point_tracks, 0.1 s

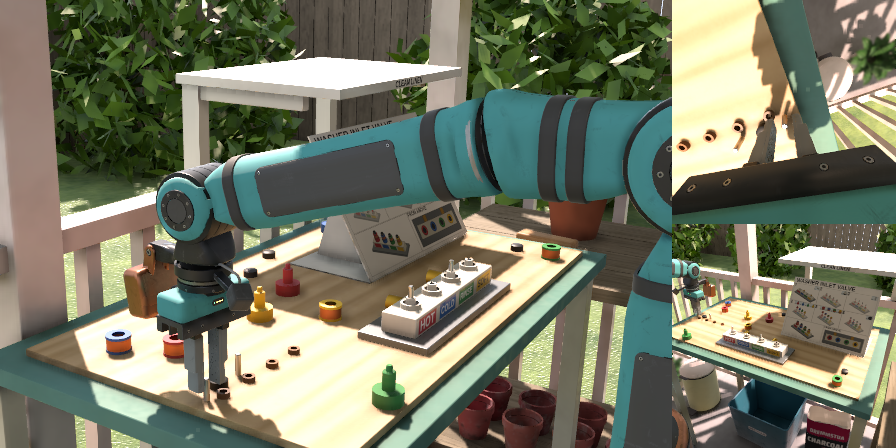R -160 190 1051, -2 96 27, -64 20 -75, 23. Base. Camera 517, 2 -96 -27
0: (203.3, 285.0, 1.018)
1: (218.6, 370.4, 1.067)
2: (192.3, 382.1, 1.035)
base: (0.000, 0.000, 0.000)

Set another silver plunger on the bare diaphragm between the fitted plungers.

0: (203.7, 286.9, 1.018)
1: (218.7, 372.2, 1.067)
2: (192.4, 383.9, 1.035)
